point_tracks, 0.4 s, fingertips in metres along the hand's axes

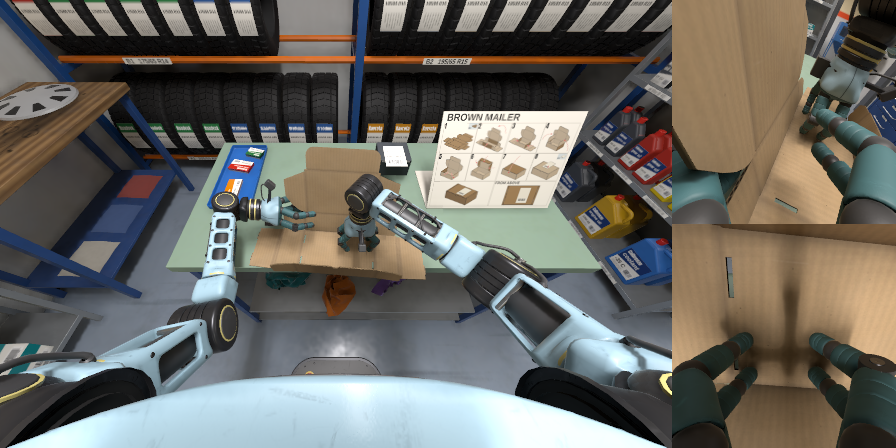R 64 58 683, 1 57 82, -100 1 0, 49, tips 19 -35 131, 19 30 130, -19 32 130, -19 -35 131. L -80 -33 660, 96 4 28, 21 57 -80, 56, tips 19 36 131, 19 -36 131, -19 -36 131, -19 36 131. Base. Head 0 55. Camera 1489, 0 -57 -82
0: (359.3, 218.9, 0.585)
1: (367.4, 242.0, 0.683)
2: (344.7, 242.2, 0.683)
3 thumb: (0.019, -0.035, 0.131)
4 index: (0.019, 0.030, 0.130)
5 middle: (-0.019, 0.032, 0.130)
6 ring: (-0.019, -0.035, 0.131)
10: (265.2, 209.3, 0.627)
11: (309.2, 218.8, 0.630)
12: (306.4, 205.1, 0.690)
13 thumb: (0.019, 0.036, 0.131)
14 index: (0.019, -0.036, 0.131)
15 middle: (-0.019, -0.036, 0.131)
16 ring: (-0.019, 0.036, 0.131)
base: (0.000, 0.000, 0.000)
head: (-0.002, 0.959)

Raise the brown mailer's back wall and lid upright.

0: (359.2, 221.8, 0.594)
1: (367.7, 244.1, 0.692)
2: (343.9, 244.3, 0.692)
3 thumb: (0.019, -0.035, 0.132)
4 index: (0.019, 0.035, 0.131)
5 middle: (-0.019, 0.035, 0.131)
10: (266.8, 219.2, 0.676)
11: (305.9, 233.1, 0.672)
12: (307.4, 213.1, 0.716)
14 index: (0.019, -0.035, 0.130)
